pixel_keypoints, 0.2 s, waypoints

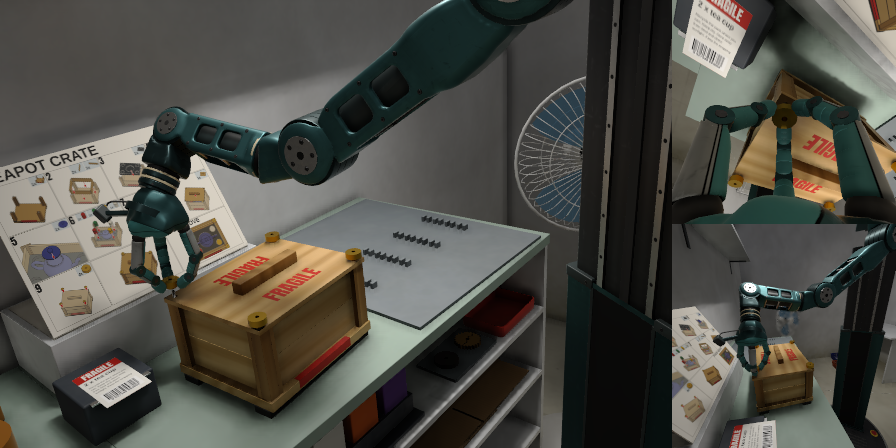R -273 93 996, 7 92 38, 60 -34 72, 21, tips 0 -18 151, 16 9 151, -17 10 150. Base. Camera 619, -11 -92 -37

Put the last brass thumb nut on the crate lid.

R321485503328591508340581497t499522487i468488479m533481474 B500500500
